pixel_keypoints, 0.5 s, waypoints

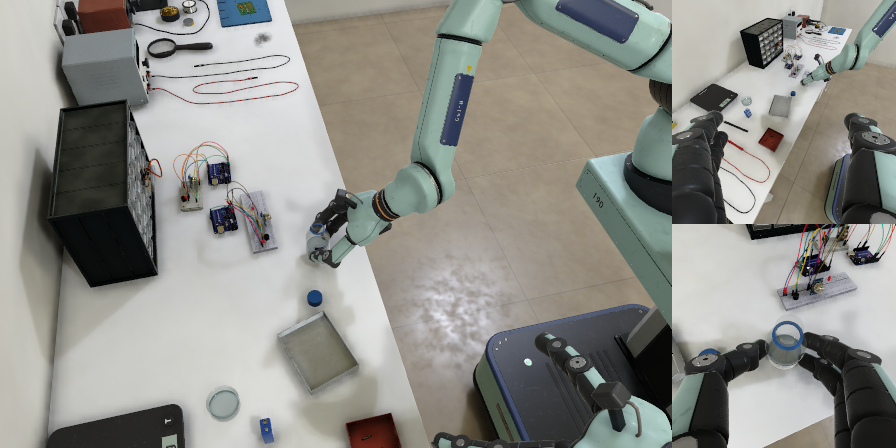R -31 38 1147, -66 38 65, 16 -77 62, 39, tips 0 -31 176, 15 31 178, -15 30 178. L 193 198 641, -56 -12 82, 72 -56 41, 152, tips 0 92 177, 15 -91 178, -15 -91 178. Camera 962, 0 -63 -78

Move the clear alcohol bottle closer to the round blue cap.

R524491499481544497486507500t500499500i500502500m500502500 L766825500
